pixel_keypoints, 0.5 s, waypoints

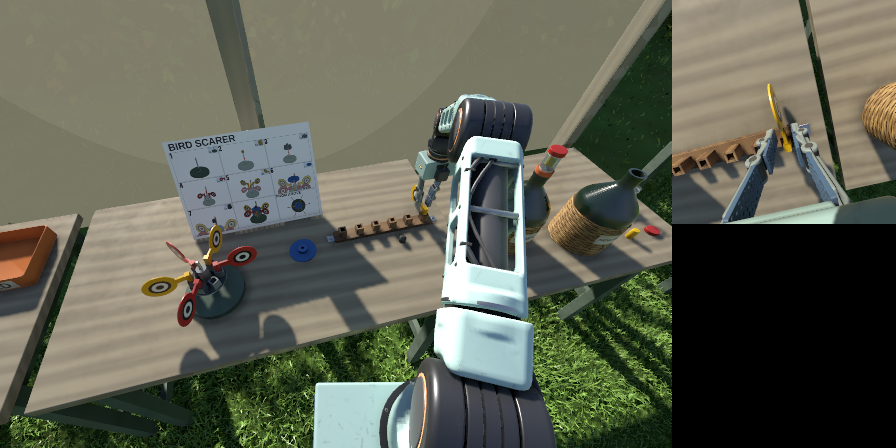R 282 -74 967, -1 64 77, 97 -18 16, 26. Base. Camera 772, 0 -63 -77

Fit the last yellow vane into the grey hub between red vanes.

R594425507582467509588466505
